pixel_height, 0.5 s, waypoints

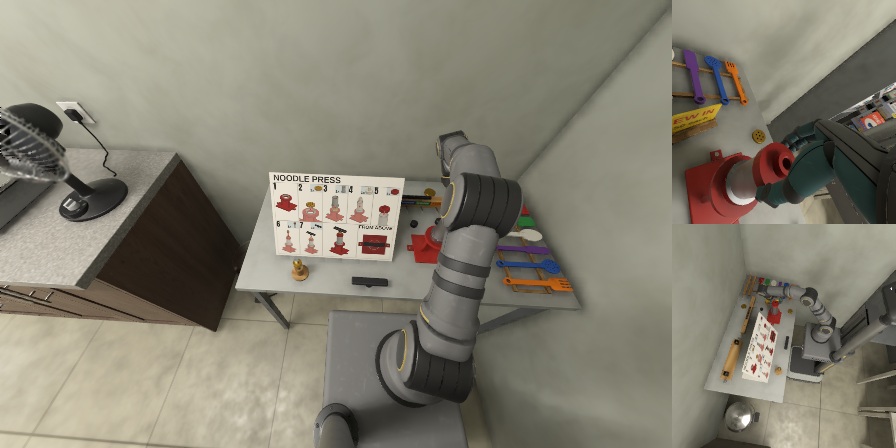R 357 538 415, 1 100 1, 44 1 -90, 52, tips 14 5 105, 18 69 105, 4 70 105. Base. Head 3 54. Camera 736, 0 81 59, 100 0 0

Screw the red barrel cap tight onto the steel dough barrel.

R452217198499564501485t501521498i500487498m500491498 E499500
